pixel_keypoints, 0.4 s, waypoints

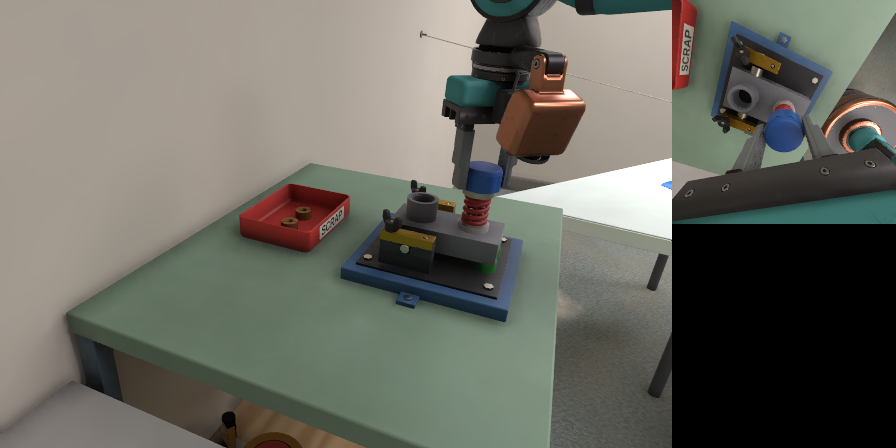R 183 -59 615, -4 90 43, 97 -6 22, 49. Camera 1190, 4 -90 -43

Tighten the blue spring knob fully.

R660282500625420541663438457
